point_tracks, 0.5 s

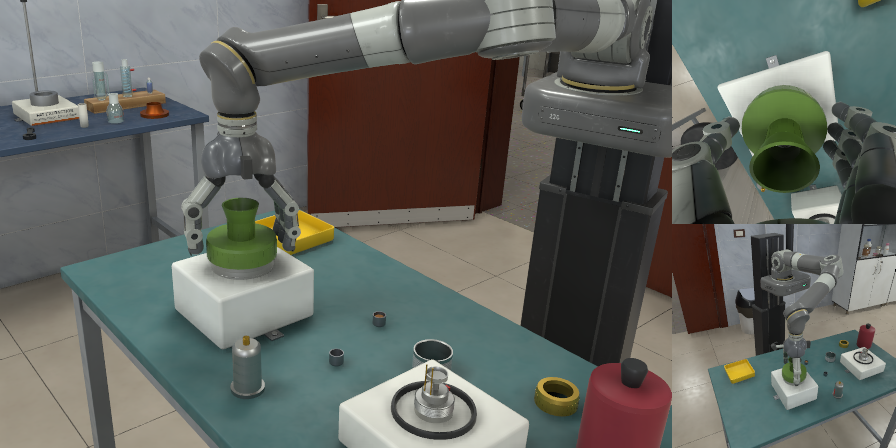R -154 20 1163, -2 92 40, 94 -11 32, 122, tips 0 -73 176, 30 71 178, 0 72 178, -30 71 178. Camera 627, 2 -92 -40
0: (237.7, 164.9, 1.115)
1: (195.9, 240.6, 1.141)
2: (282.3, 230.1, 1.186)
3: (0.000, -0.073, 0.176)
4: (0.030, 0.071, 0.178)
5: (0.000, 0.072, 0.178)
6: (-0.030, 0.071, 0.178)

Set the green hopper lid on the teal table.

0: (237.4, 164.9, 1.114)
1: (203.0, 231.2, 1.174)
2: (277.1, 239.5, 1.151)
3: (0.000, -0.064, 0.176)
4: (0.030, 0.060, 0.178)
5: (0.000, 0.061, 0.178)
6: (-0.030, 0.062, 0.178)
